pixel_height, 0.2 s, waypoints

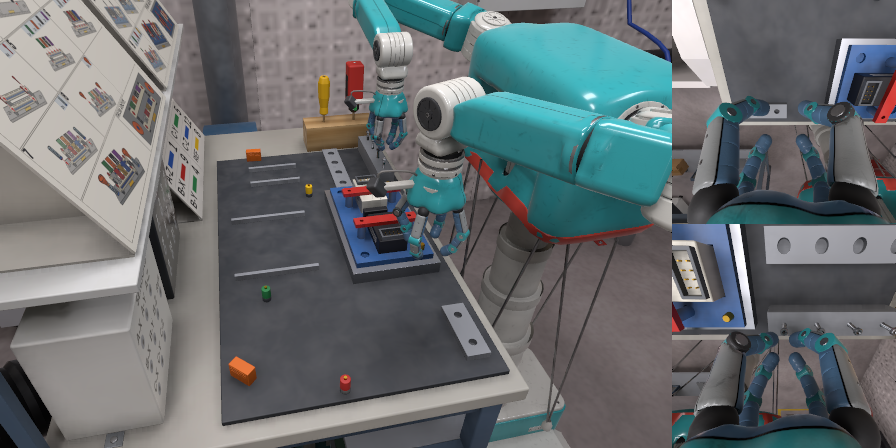R 119 520 1019, 0 100 0, 55 0 83, 21, tips 0 -17 123, 17 0 123, 0 17 123, -17 0 123. L 141 456 572, -1 100 0, -84 -1 55, 45, tips 0 29 123, 29 0 123, 0 -29 123, -29 0 123. Base. Camera 636, 0 60 80, 100 -1 0

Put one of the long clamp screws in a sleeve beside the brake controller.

R385141117499500500501t500500500i500500500m500500500r500500500 L443255199500500498499t500501500i500500500m500500501r500500500 B501500500
